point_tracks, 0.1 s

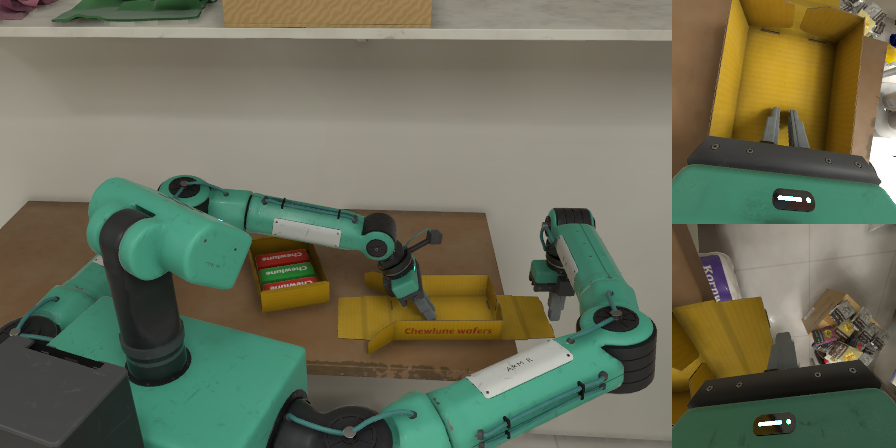R 447 184 1336, 3 86 51, 100 -2 -2, 0. L 190 178 1333, 53 74 42, -3 51 -86, 13. Base. Camera 853, -2 -86 -51
0: (561.8, 264.2, 1.275)
1: (548.2, 312.7, 1.337)
2: (558.1, 312.5, 1.336)
10: (399.5, 268.1, 1.283)
11: (428.7, 315.0, 1.319)
12: (427.2, 304.8, 1.348)
base: (0.000, 0.000, 0.000)

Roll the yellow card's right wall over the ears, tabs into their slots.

0: (558.9, 264.8, 1.276)
1: (545.5, 313.2, 1.338)
2: (555.3, 313.0, 1.337)
10: (400.7, 273.6, 1.290)
11: (429.2, 320.7, 1.325)
12: (427.7, 310.5, 1.354)
